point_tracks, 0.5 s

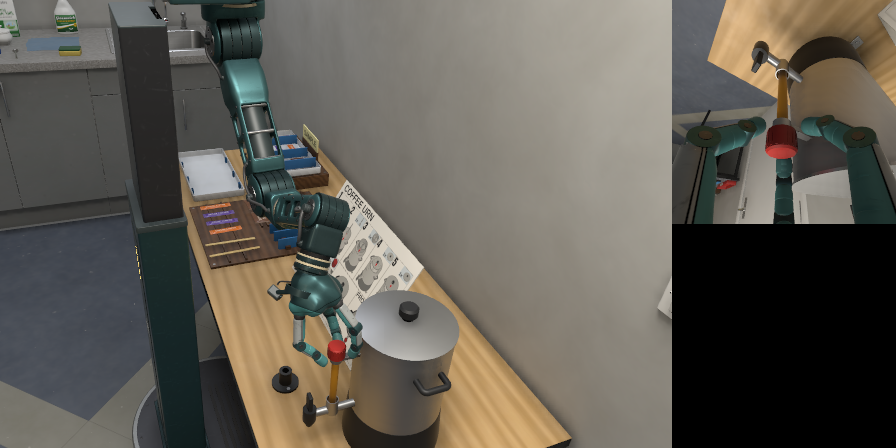R 2 222 1009, 33 90 29, 83 -42 35, 44, tips 0 -31 153, 26 15 153, -27 15 153. Base. Camera 1734, 6 -85 -52
0: (312.7, 289.8, 0.973)
1: (320.6, 357.6, 0.997)
2: (350.9, 339.4, 1.020)
3: (0.000, -0.031, 0.153)
4: (0.026, 0.015, 0.153)
5: (-0.027, 0.015, 0.153)
base: (0.000, 0.000, 0.000)

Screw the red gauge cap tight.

0: (312.2, 313.8, 0.920)
1: (337.3, 362.2, 0.987)
2: (333.2, 336.3, 1.023)
3: (0.000, -0.025, 0.153)
4: (0.022, 0.012, 0.153)
5: (-0.021, 0.012, 0.153)
